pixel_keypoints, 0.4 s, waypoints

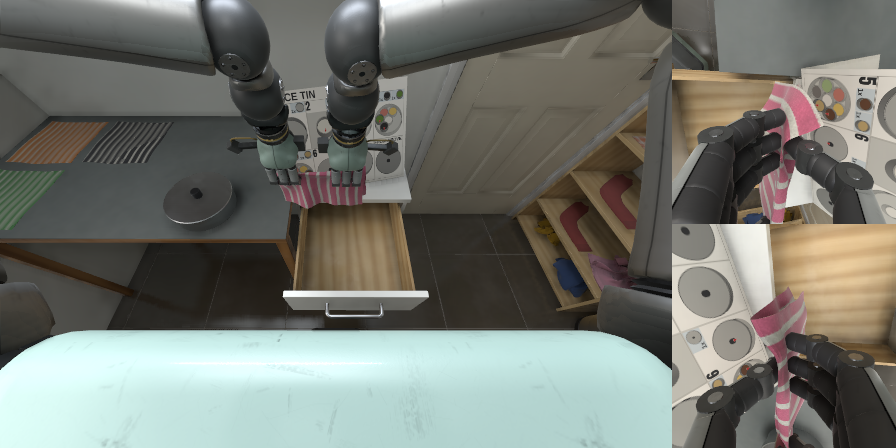R 22 -120 545, 0 28 96, 1 96 -28, 0, tips 0 -7 144, 23 10 147, 0 10 146, -23 10 147. L -116 -123 549, -1 30 95, -1 -95 30, 0, tips 0 9 144, 23 -8 147, 0 -9 146, -23 -8 147. Base. Head 0 58. Camera 1374, 0 -53 -85

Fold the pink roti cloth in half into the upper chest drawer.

R540394551531430540532440541t500506497i500500500m500493498r500500500 L473393548478430539478440539t500497499i500500500m500507497r500500500 B500500500 E501500
